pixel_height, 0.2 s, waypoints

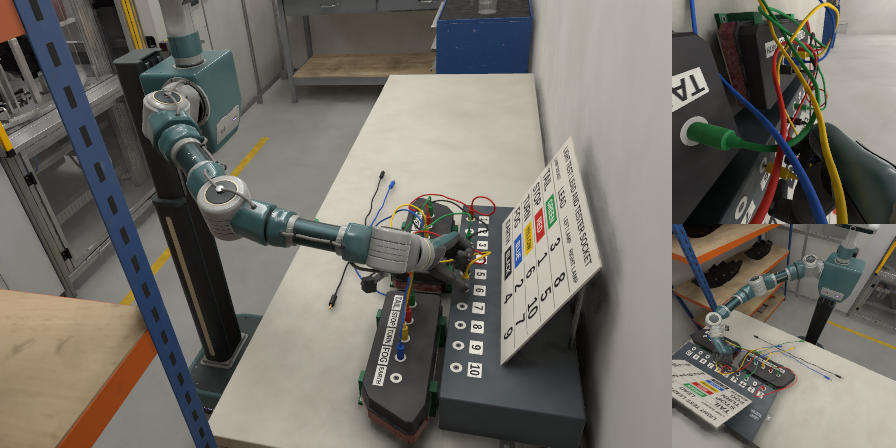R 198 678 787, 76 63 -18, 21 4 98, 11, tips 18 29 106, 17 66 108, 6 44 76, -10 41 67, -22 39 60. Base. Camera 788, -5 55 83, 100 10 0

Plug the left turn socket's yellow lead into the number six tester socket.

R470275118504500500499t500499500i500499500m500499498r500500500l500500499 B500500500
